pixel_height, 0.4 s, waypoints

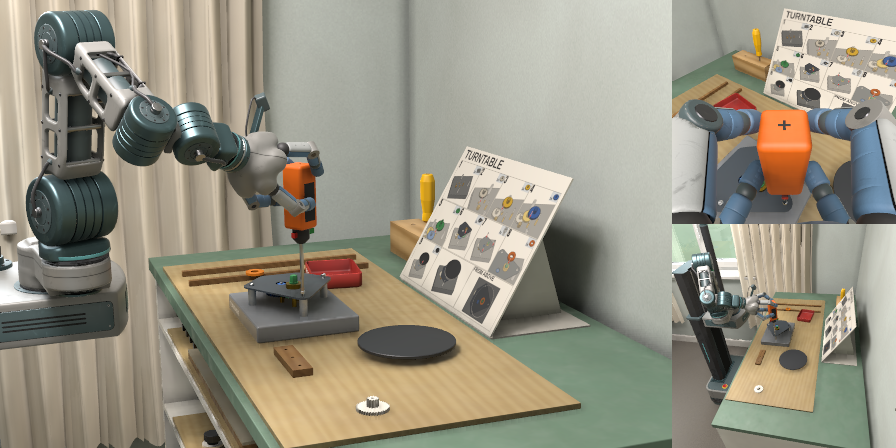R -70 310 1741, 56 43 71, 37 64 -67, 58, tips 0 -38 156, 39 0 157, 0 39 157, -37 0 157. Base. Camera 578, 0 21 98, 100 2 0

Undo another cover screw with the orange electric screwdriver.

R284173283500499501486t500519494i469501487m502468487r530501487 B500500500
